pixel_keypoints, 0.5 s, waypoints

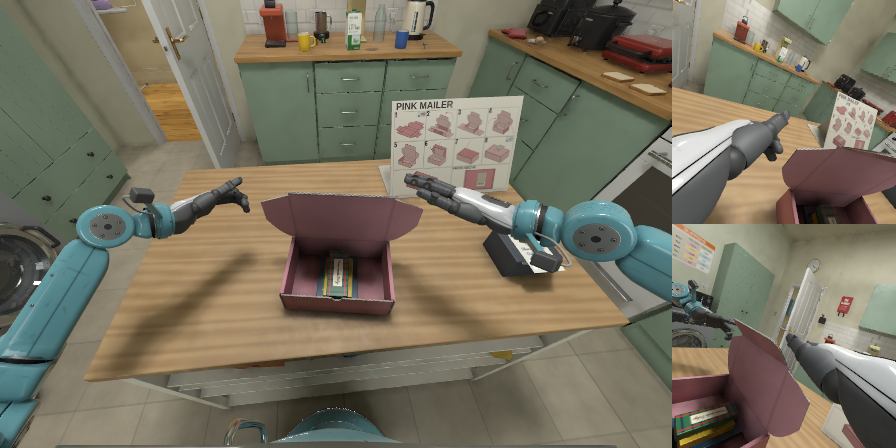R 174 9 468, -58 46 67, -44 -87 22, 30, tips 56 103 74, 27 144 97, 4 153 102. L -190 -15 524, 91 29 30, 7 61 -79, 0, tips 64 -96 80, 23 -80 105, 5 -84 111. Base. Head 0 49. Camera 1377, 0 -66 -75

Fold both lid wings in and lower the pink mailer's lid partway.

R667449559605511502595481518t499500500i500500500m500500500 L356464526417481513418473513t500500499i500500501m500500500 B500500500
